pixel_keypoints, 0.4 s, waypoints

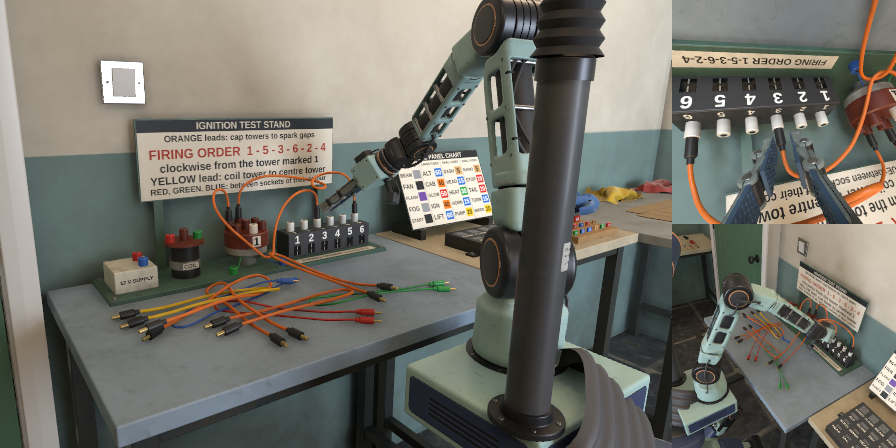R -12 -49 1283, -67 47 57, -54 21 -81, 21. Base. Camera 387, 2 -97 -23

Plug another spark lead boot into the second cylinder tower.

R529415458512477451501480444 B500500500
